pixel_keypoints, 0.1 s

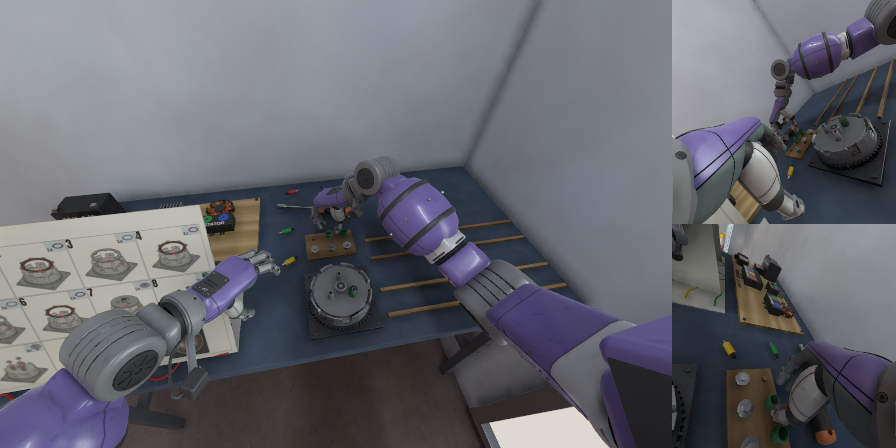R -19 6 654, -1 68 74, -86 -37 34, 28, tips 15 26 125, 24 69 126, 6 69 126, -10 40 66. L -140 125 465, 18 37 91, -44 86 -26, 70, tips 15 -4 125, 21 -89 125, 4 -89 125, -12 -90 122. Base. Camera 540, 0 -68 -74

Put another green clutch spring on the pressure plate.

R491453508501510505483498509t500500500i500500500m500500500r500500499 L387581500411633499438563502t500499500i500500500m500499500r500500500 B500500500
